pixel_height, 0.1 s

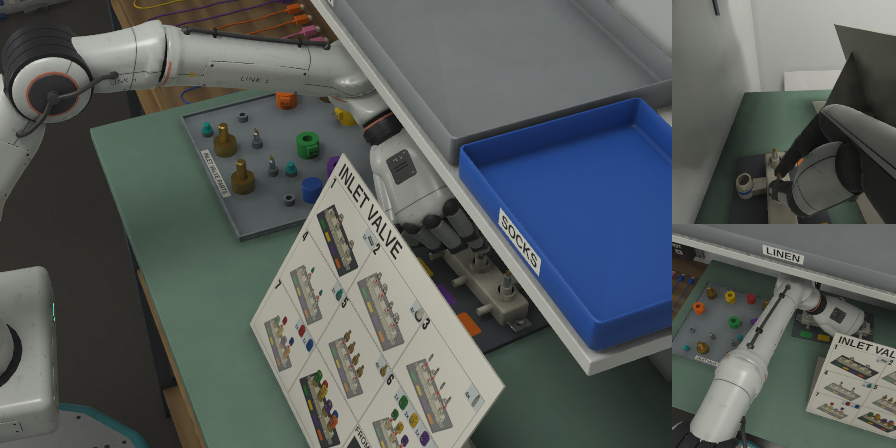R 173 1037 1095, 58 82 0, 4 -3 -100, 0, tips 22 52 177, 23 78 178, 9 64 89, -14 60 79, -31 59 72. Base. Camera 1130, -2 68 74, 100 3 0

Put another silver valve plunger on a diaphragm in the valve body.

R477240090501500495500t502510497i502489496m500499500r500500500l501500500 B500500500
